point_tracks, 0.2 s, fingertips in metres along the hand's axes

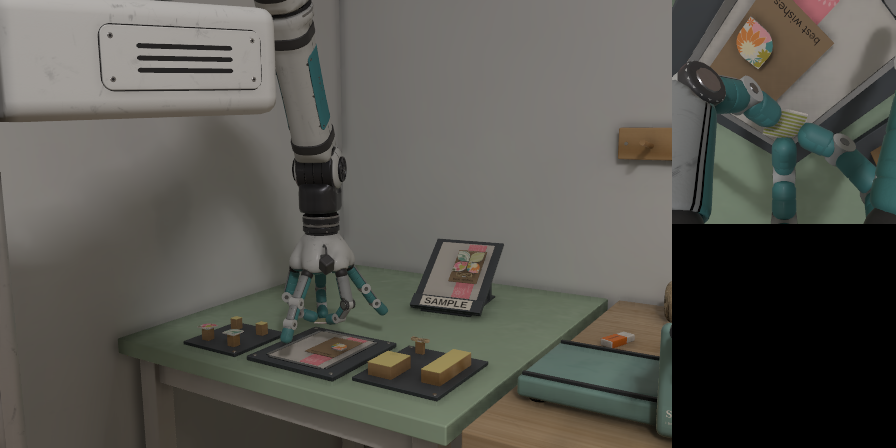R -20 160 1205, 2 99 17, -66 -11 74, 19, tips 0 -17 133, 103 -33 138, 11 15 133, -10 14 133, -102 -33 138. Base. Camera 404, -2 -99 -17
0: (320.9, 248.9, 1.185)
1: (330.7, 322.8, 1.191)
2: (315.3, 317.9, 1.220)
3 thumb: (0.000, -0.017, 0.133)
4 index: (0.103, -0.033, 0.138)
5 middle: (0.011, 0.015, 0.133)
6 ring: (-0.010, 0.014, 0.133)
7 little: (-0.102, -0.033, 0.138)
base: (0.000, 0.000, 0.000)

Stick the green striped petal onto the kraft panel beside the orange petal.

0: (336.1, 251.1, 1.171)
1: (341.3, 325.3, 1.181)
2: (334.7, 321.4, 1.202)
3 thumb: (0.000, -0.014, 0.131)
4 index: (0.102, -0.033, 0.138)
5 middle: (0.009, 0.012, 0.131)
6 ring: (-0.008, 0.013, 0.132)
7 little: (-0.106, -0.035, 0.134)
